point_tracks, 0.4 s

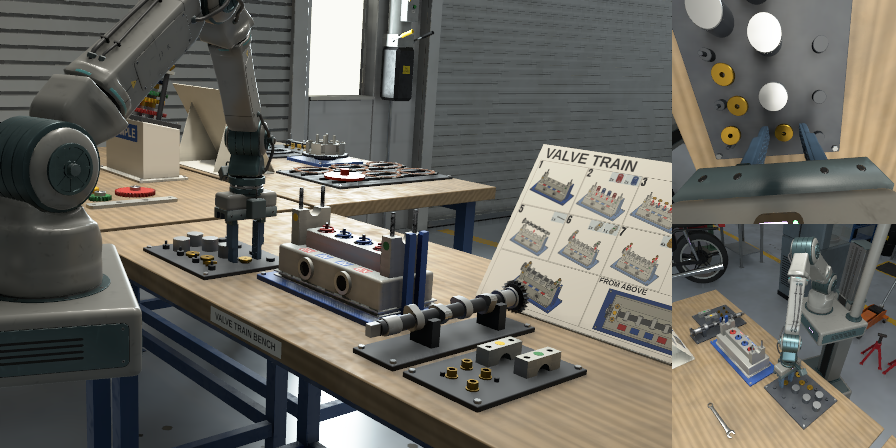R -174 58 1593, -5 98 21, 78 -10 62, 42. Base. Camera 1244, 4 -98 -21
0: (245.4, 191.4, 1.568)
1: (229.9, 255.3, 1.574)
2: (257.6, 251.4, 1.613)
base: (0.000, 0.000, 0.000)

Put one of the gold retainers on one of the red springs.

0: (245.2, 191.6, 1.568)
1: (239.1, 254.1, 1.587)
2: (248.1, 252.9, 1.599)
